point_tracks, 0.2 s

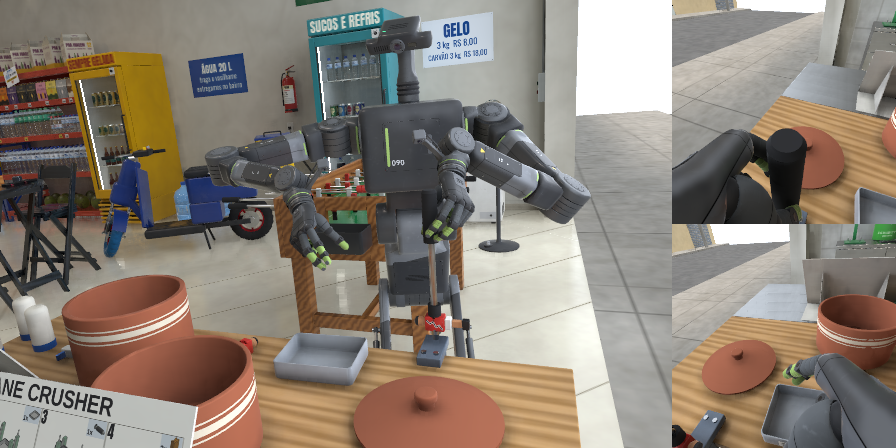R -3 65 1100, 67 74 -6, -38 27 -89, 96, tips 15 -12 123, 23 106 124, 6 106 125, -10 40 67, -21 39 60. L 195 15 1031, -47 88 3, -32 -21 92, 22, tips 14 -28 124, 26 -62 126, 6 -67 125, -9 -40 60, -21 -40 54. Base. Camera 556, -10 -96 -25
0: (297.4, 211.9, 1.107)
1: (343.0, 244.3, 1.151)
2: (323.0, 261.1, 1.048)
3: (0.015, -0.012, 0.123)
4: (0.023, 0.106, 0.124)
5: (0.006, 0.106, 0.125)
6: (-0.010, 0.040, 0.067)
7: (-0.021, 0.039, 0.060)
10: (457.5, 178.9, 1.026)
11: (424.5, 228.1, 1.050)
12: (434.5, 232.6, 1.011)
13: (0.014, -0.028, 0.124)
14: (0.026, -0.062, 0.126)
15: (0.006, -0.067, 0.125)
16: (-0.009, -0.040, 0.060)
17: (-0.021, -0.040, 0.054)
base: (0.000, 0.000, 0.000)

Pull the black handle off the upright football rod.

0: (297.5, 212.0, 1.107)
1: (343.1, 244.5, 1.151)
2: (323.1, 261.3, 1.048)
5: (0.005, 0.106, 0.125)
6: (-0.010, 0.040, 0.066)
10: (458.0, 174.1, 1.024)
11: (426.7, 224.2, 1.041)
12: (433.1, 227.0, 1.016)
13: (0.018, -0.056, 0.113)
14: (0.022, -0.044, 0.119)
15: (0.006, -0.054, 0.120)
16: (-0.009, -0.040, 0.058)
17: (-0.021, -0.039, 0.053)
